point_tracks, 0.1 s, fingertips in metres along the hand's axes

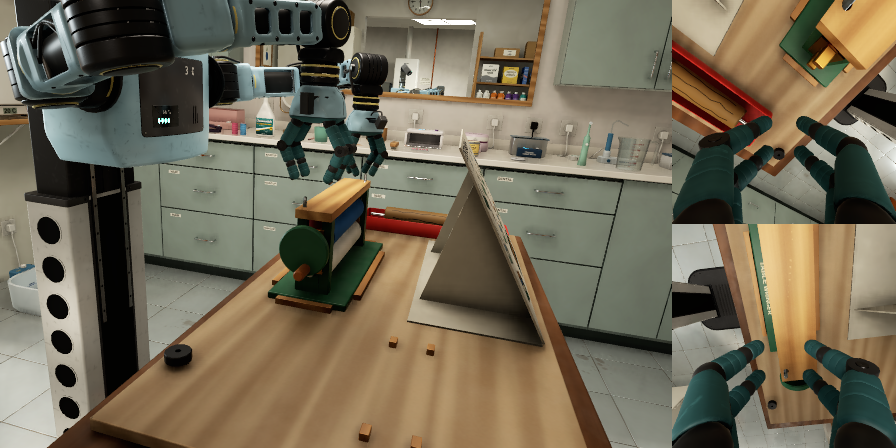R -32 -85 733, -5 96 28, 93 15 -34, 41, tips 18 -28 132, 19 29 131, -19 29 131, -19 -29 131. L 58 -129 1058, -6 96 28, -92 5 -39, 24, tips 18 20 131, 19 -20 131, -19 -19 131, -19 19 131. Base. Camera 340, 6 -96 -28
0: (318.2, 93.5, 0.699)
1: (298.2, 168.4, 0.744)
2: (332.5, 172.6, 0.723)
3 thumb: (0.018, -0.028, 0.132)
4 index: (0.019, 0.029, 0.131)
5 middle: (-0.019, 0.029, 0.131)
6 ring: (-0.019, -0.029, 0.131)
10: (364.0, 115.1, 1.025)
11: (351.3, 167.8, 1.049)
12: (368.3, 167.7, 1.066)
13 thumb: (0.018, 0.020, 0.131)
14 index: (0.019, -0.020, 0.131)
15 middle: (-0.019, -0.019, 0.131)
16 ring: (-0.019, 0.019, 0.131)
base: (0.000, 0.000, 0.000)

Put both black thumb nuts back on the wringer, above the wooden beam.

0: (294.7, 94.1, 0.641)
1: (279.7, 175.7, 0.683)
2: (303.8, 179.6, 0.666)
3 thumb: (0.018, -0.020, 0.130)
4 index: (0.019, 0.017, 0.129)
5 middle: (-0.019, 0.017, 0.129)
6 ring: (-0.019, -0.017, 0.129)
10: (358.8, 121.1, 1.057)
11: (348.5, 172.7, 1.075)
12: (361.2, 171.3, 1.105)
13 thumb: (0.018, 0.021, 0.131)
14 index: (0.019, -0.021, 0.131)
15 middle: (-0.019, -0.020, 0.131)
16 ring: (-0.019, 0.020, 0.131)
